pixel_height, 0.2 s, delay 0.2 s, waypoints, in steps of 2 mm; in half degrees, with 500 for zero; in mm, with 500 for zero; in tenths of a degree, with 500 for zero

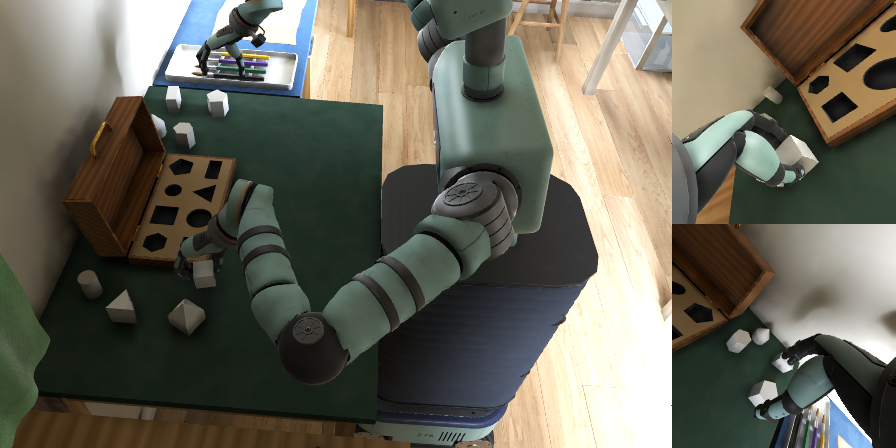R -218 761 1091, 0 100 0, -100 0 5, 70, tips 13 -2 104, 17 81 105, 4 80 105. L -204 859 610, 0 100 0, 99 0 16, 31, tips 13 -17 104, 18 -60 105, 3 -60 106. Base. Camera 1728, 4 76 65, 100 -5 0

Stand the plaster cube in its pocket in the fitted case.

R222070484500500500499t500501500i500500500m500500500 L191235440500520500486t501486497i500509498m500506499 B501500500
